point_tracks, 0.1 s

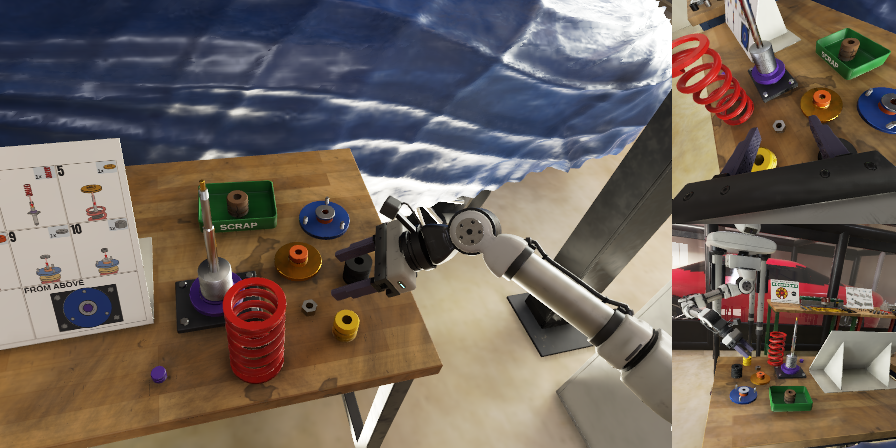R 10 81 771, -84 32 44, 8 -73 68, 68. Camera 1446, 10 -68 -73
0: (408.1, 251.2, 0.718)
1: (339.4, 295.1, 0.741)
2: (343.1, 251.9, 0.801)

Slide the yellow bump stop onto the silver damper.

0: (434.9, 273.3, 0.709)
1: (365.8, 320.1, 0.728)
2: (364.4, 274.0, 0.787)
